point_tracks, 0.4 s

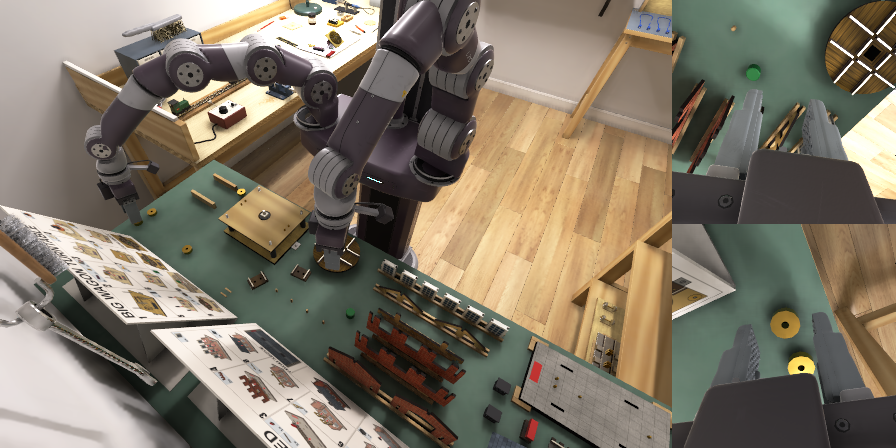R -573 -31 930, -12 71 69, -67 -58 47, 43. L -2 64 681, 0 63 77, 21 -76 62, 34. Base. Camera 1508, 1 -64 -77
0: (116.4, 177.5, 0.846)
1: (135.1, 218.3, 0.915)
2: (126.6, 205.7, 0.945)
10: (333.8, 216.3, 0.588)
11: (336.5, 243.9, 0.697)
12: (331.0, 265.3, 0.664)
base: (0.000, 0.000, 0.000)

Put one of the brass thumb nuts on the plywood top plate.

0: (121.5, 185.7, 0.868)
1: (139.7, 225.0, 0.937)
2: (130.7, 212.7, 0.966)
10: (333.6, 216.4, 0.588)
11: (336.4, 244.0, 0.697)
12: (330.9, 265.3, 0.664)
